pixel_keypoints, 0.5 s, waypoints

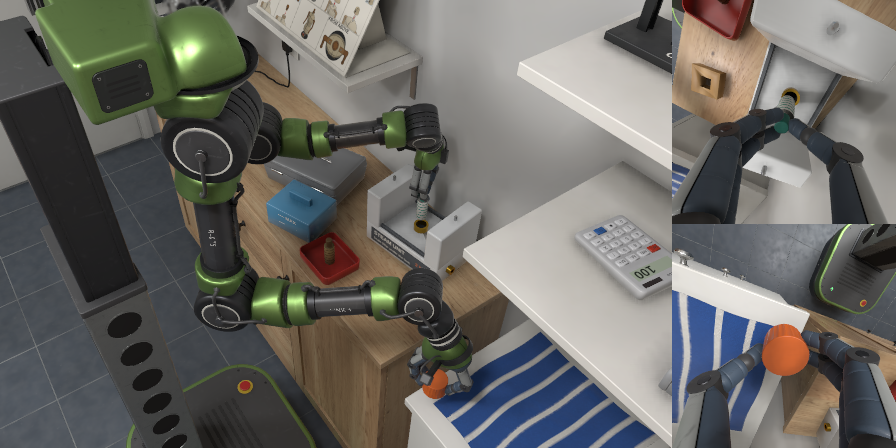R 192 302 1231, -6 68 73, -86 -41 31, 36, tips 0 -27 145, 12 26 146, -12 26 146. L 210 -76 1529, -2 75 66, 51 -56 65, 5, tips 0 12 145, 12 -9 146, -12 -10 147. Base. Camera 1232, -2 -70 -71

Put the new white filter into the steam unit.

R610685499609741502589726498t500532487i500472488m500473489 L592399514589457512585462515t500489496i500508497m500510496 B500500500
